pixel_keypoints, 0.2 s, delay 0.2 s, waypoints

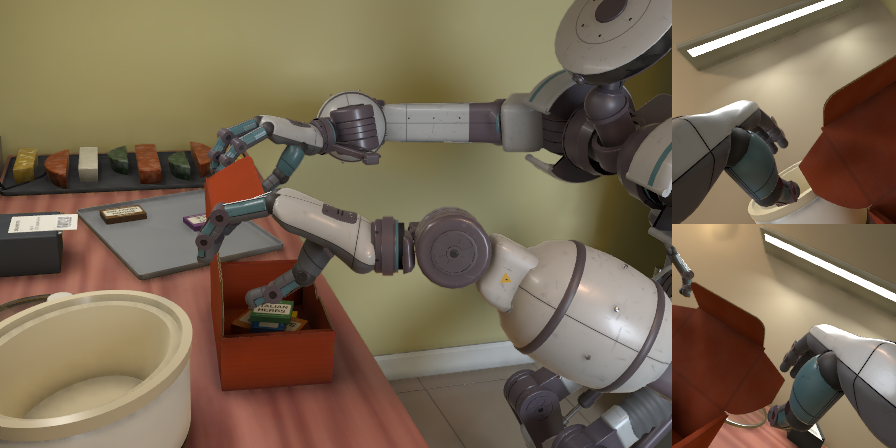R -163 -71 1254, -67 73 -14, -52 -59 -62, 59, tips 22 18 153, 30 97 155, 6 98 155. L -116 54 886, -78 56 29, 62 74 25, 59, tips 21 -19 153, 30 -97 155, 6 -98 155. Base. Camera 613, 5 -93 -37

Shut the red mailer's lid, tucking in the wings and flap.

R406344486372446488339396486t500500500i500500500m500500499 L434488499378607497335539498t500500500i500500500m500500500 B500500500
